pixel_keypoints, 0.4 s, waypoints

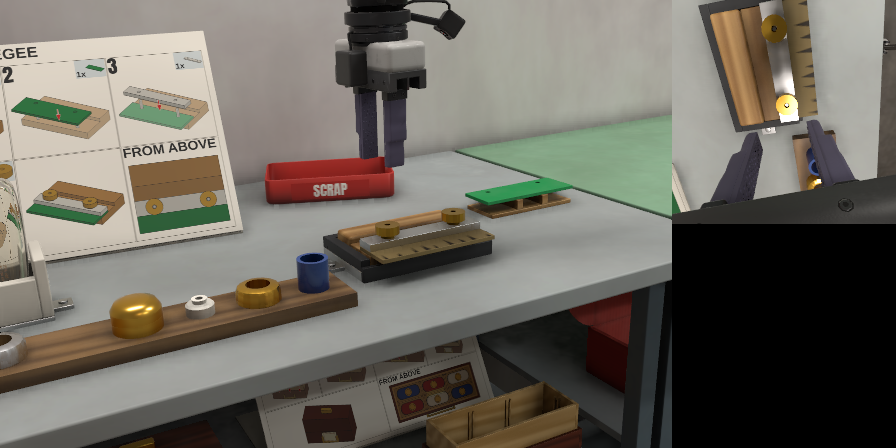R 50 -81 842, 5 95 31, 49 25 -83, 42. Base. Camera 1128, -5 -95 -31

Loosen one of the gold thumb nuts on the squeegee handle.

R548343530535487530567509527
